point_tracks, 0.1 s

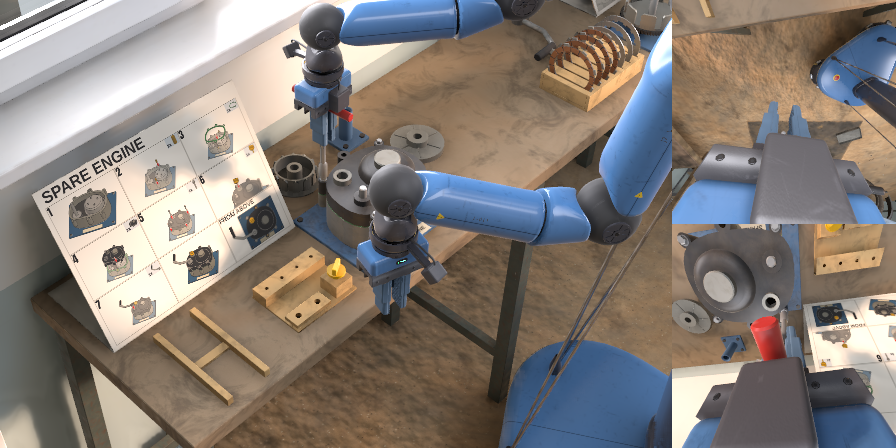R -21 -157 1880, 0 72 69, -66 52 -54, 10. L 83 115 1628, 0 72 69, 88 -33 33, 19. Base. Camera 1402, 0 -72 -70
0: (322.0, 77.8, 1.796)
1: (328.3, 129.5, 1.888)
2: (317.1, 137.6, 1.872)
10: (392.3, 243.1, 1.545)
11: (400.7, 294.6, 1.634)
12: (378.6, 303.5, 1.622)
base: (0.000, 0.000, 0.000)

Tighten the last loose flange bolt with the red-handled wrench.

0: (321.8, 80.4, 1.800)
1: (326.3, 133.1, 1.889)
2: (318.9, 138.7, 1.878)
10: (392.5, 243.0, 1.545)
11: (400.8, 294.5, 1.634)
12: (378.8, 303.4, 1.621)
